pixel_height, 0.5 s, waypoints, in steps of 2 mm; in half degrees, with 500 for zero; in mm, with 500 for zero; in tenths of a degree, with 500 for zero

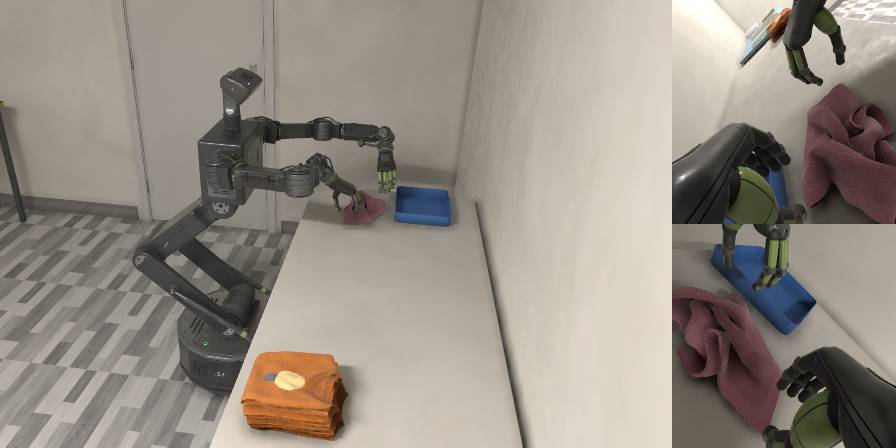R 79 979 1968, 8 100 0, 99 -8 7, 41, tips 15 19 124, 21 75 125, 4 75 126, -12 75 122, -28 78 109. L 227 961 2127, 6 98 -17, 6 17 98, 46, tips 15 -16 124, 21 -77 125, 4 -77 125, -12 -78 122, -27 -80 109. Base. Camera 1827, 2 47 88, 100 -4 0

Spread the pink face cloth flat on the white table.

R345213410t500500500i500500500m500500500r500500500l500499500 L381194416502529501499t500499500i501500500m500500500r500500500l500501500 B500500500
